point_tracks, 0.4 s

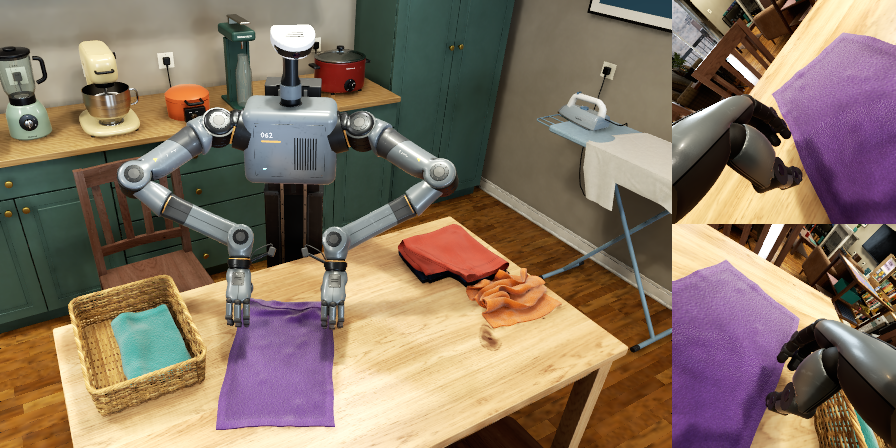R -257 258 1572, -4 85 52, 0 52 -85, 42, tips 17 17 124, 26 76 125, 6 75 124, -15 76 121. L -22 264 1579, -3 85 52, -1 -52 85, 41, tips 17 -18 124, 26 -75 124, 6 -76 125, -15 -76 121. Base. Camera 1915, 3 -85 -53
0: (241.7, 280.6, 1.509)
1: (245.1, 307.3, 1.598)
2: (242.2, 321.9, 1.546)
3: (0.017, 0.017, 0.124)
4: (0.026, 0.076, 0.125)
5: (0.006, 0.075, 0.124)
6: (-0.015, 0.076, 0.121)
10: (328.3, 282.6, 1.516)
11: (327.2, 309.3, 1.605)
12: (327.1, 323.7, 1.553)
13: (0.017, -0.018, 0.124)
14: (0.026, -0.075, 0.124)
15: (0.006, -0.076, 0.125)
16: (-0.015, -0.076, 0.121)
base: (0.000, 0.000, 0.000)

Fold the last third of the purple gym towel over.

0: (236.5, 302.4, 1.460)
1: (240.3, 329.0, 1.549)
2: (237.1, 344.7, 1.496)
3: (0.017, 0.018, 0.123)
4: (0.026, 0.075, 0.125)
6: (-0.015, 0.077, 0.121)
10: (328.0, 304.1, 1.468)
11: (326.9, 330.6, 1.556)
12: (326.7, 346.1, 1.504)
14: (0.026, -0.076, 0.125)
